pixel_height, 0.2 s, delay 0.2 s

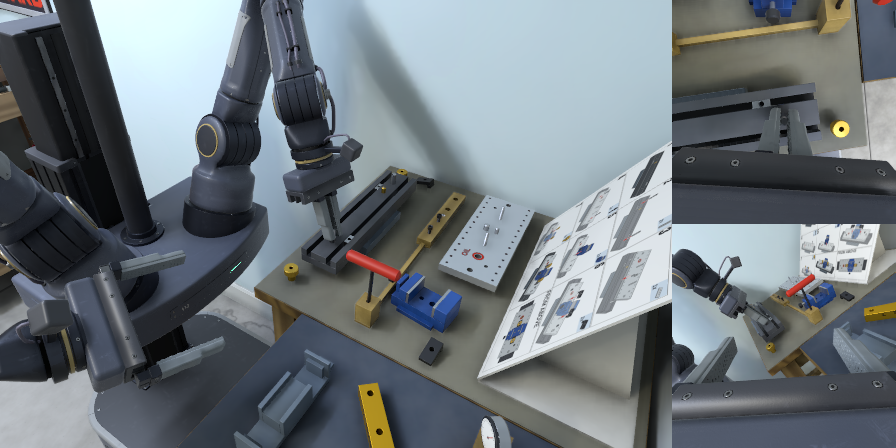R -162 397 370, 78 17 60, 50 40 -77, 110. L 2 479 614, 24 94 -26, -72 -1 -69, 8. Base. Camera 547, 1 60 80, 100 -2 0

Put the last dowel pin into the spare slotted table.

R192300150 L331239048501500501492 B500500500
